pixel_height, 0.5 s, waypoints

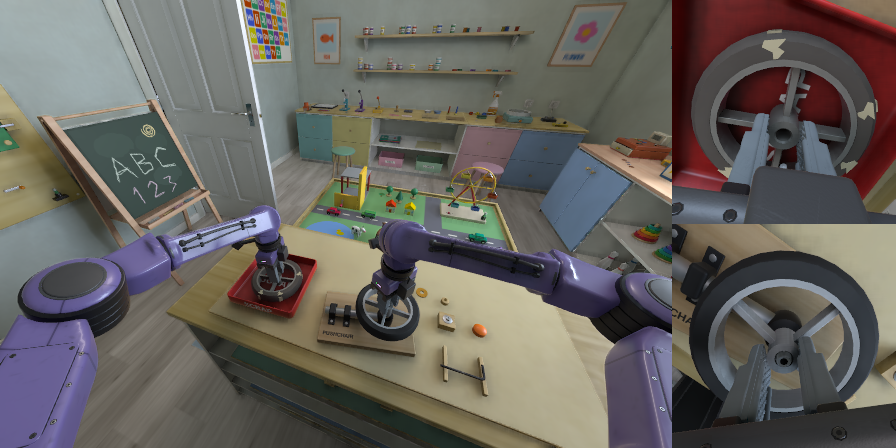R 130 494 329, 0 100 0, 82 0 57, 27. L -188 550 471, 0 100 0, -15 0 -99, 27. Base. Camera 601, 0 60 80, 100 0 0

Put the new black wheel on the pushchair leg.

R387303104500500500515 L275273051500500500515 B500500500
